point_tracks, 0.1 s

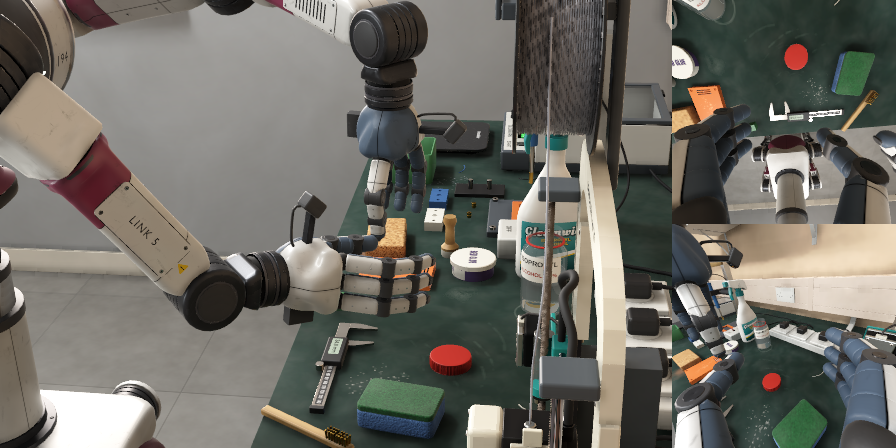R 63 43 1194, 86 -10 50, 50 35 -79, 94, tips 0 -57 145, 23 55 147, 0 55 147, -23 55 147. L 69 -15 1340, 3 91 41, -34 39 -85, 76, tips 0 48 145, 23 -46 147, 0 -46 147, -23 -46 147. Camera 1496, -4 -91 -41
0: (297.9, 273.4, 1.134)
1: (364.2, 242.8, 1.239)
2: (417.8, 280.1, 1.148)
3: (0.000, -0.057, 0.145)
4: (0.023, 0.055, 0.147)
5: (0.000, 0.055, 0.147)
6: (-0.023, 0.055, 0.147)
10: (388.0, 123.0, 1.291)
11: (377.1, 226.4, 1.299)
12: (399.2, 197.8, 1.381)
13: (0.000, 0.048, 0.145)
14: (0.023, -0.046, 0.147)
15: (0.000, -0.046, 0.147)
16: (-0.023, -0.046, 0.147)

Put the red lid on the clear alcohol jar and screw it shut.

0: (298.8, 288.1, 1.141)
1: (364.5, 256.3, 1.246)
2: (418.0, 294.7, 1.156)
10: (387.5, 136.0, 1.298)
11: (376.6, 238.8, 1.305)
12: (398.7, 209.6, 1.388)
